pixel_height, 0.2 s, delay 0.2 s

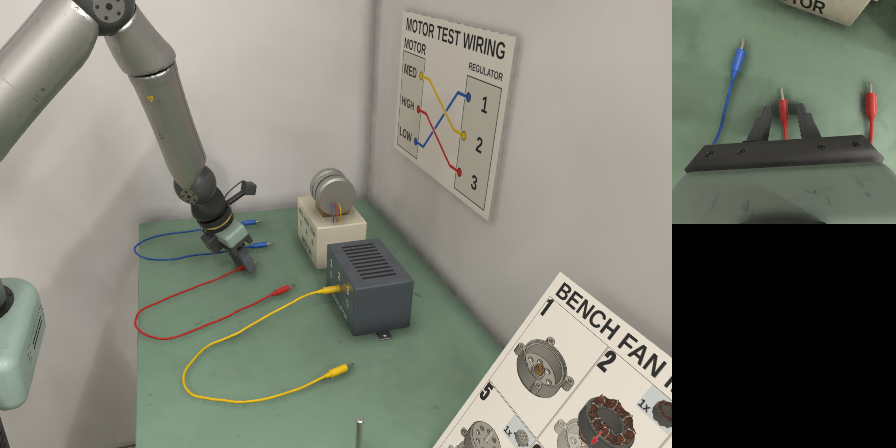R -182 589 1031, 32 90 29, 67 0 -74, 36. Camera 606, 1 43 90, 100 -2 0

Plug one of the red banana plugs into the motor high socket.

R243261017500500500464
